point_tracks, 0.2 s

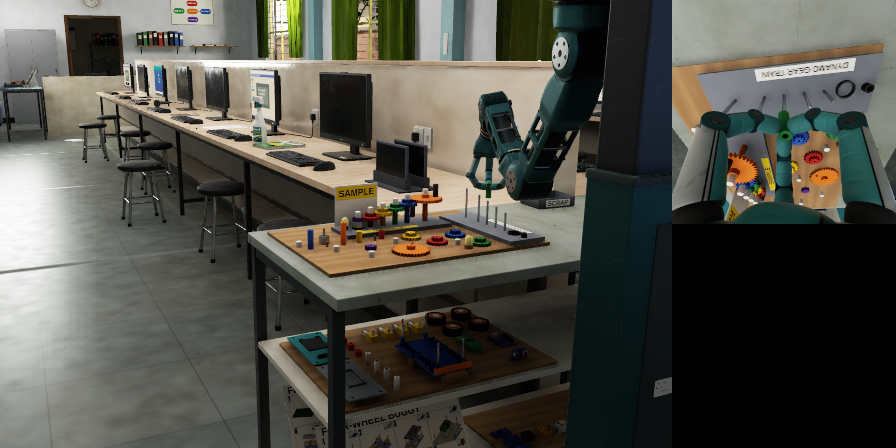R 414 -92 1843, 1 97 24, -19 23 -95, 10, tips 0 -12 135, 12 7 135, -12 7 135. Base. Camera 1241, 0 -97 -24
0: (489.8, 145.0, 1.815)
1: (487.5, 188.2, 1.857)
2: (487.7, 190.3, 1.829)
3: (0.000, -0.012, 0.135)
4: (0.012, 0.007, 0.135)
5: (-0.012, 0.007, 0.135)
base: (0.000, 0.000, 0.000)

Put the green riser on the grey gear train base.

0: (489.8, 145.6, 1.819)
1: (487.6, 189.4, 1.854)
2: (487.8, 190.5, 1.835)
3: (0.000, -0.007, 0.132)
4: (0.003, 0.002, 0.129)
5: (-0.003, 0.002, 0.129)
